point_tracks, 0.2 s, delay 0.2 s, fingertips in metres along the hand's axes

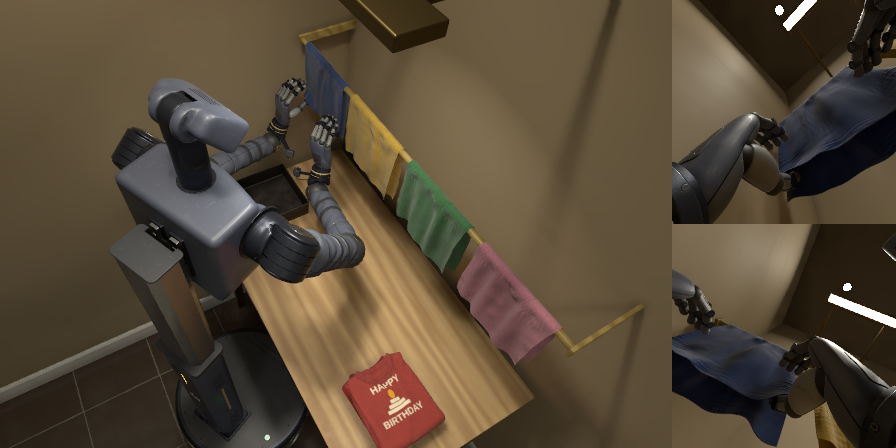R -10 -308 1516, 54 -84 10, -42 -37 -83, 44, tips 15 17 124, 21 76 125, 4 76 125, -12 77 122, -28 78 109. L -96 -429 1612, 78 -63 -5, 32 32 89, 50, tips 15 -14 124, 21 -79 125, 4 -79 125, -12 -80 121, -28 -81 109. Base. Camera 2248, 4 -59 -81
0: (310.4, 154.6, 1.504)
1: (336.3, 127.8, 1.542)
2: (327.3, 116.5, 1.489)
3 thumb: (0.015, 0.017, 0.124)
4 index: (0.021, 0.076, 0.125)
5 middle: (0.004, 0.076, 0.125)
6 ring: (-0.012, 0.077, 0.122)
7 little: (-0.028, 0.078, 0.109)
10: (277.0, 114.4, 1.617)
11: (309.3, 96.7, 1.643)
12: (301.4, 84.6, 1.580)
13 thumb: (0.015, -0.014, 0.124)
14 index: (0.021, -0.079, 0.125)
15 middle: (0.004, -0.079, 0.125)
16 ring: (-0.012, -0.080, 0.121)
17 little: (-0.028, -0.081, 0.109)
base: (0.000, 0.000, 0.000)

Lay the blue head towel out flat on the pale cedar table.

0: (310.9, 154.9, 1.505)
1: (336.4, 127.8, 1.541)
2: (328.1, 117.4, 1.492)
3 thumb: (0.016, 0.021, 0.124)
4 index: (0.021, 0.074, 0.125)
5 middle: (0.004, 0.075, 0.125)
6 ring: (-0.012, 0.071, 0.122)
7 little: (-0.028, 0.072, 0.109)
10: (277.1, 114.6, 1.618)
11: (309.1, 96.5, 1.642)
12: (301.8, 85.3, 1.584)
13 thumb: (0.016, -0.018, 0.124)
14 index: (0.021, -0.077, 0.125)
15 middle: (0.004, -0.078, 0.125)
16 ring: (-0.012, -0.074, 0.121)
17 little: (-0.028, -0.075, 0.109)
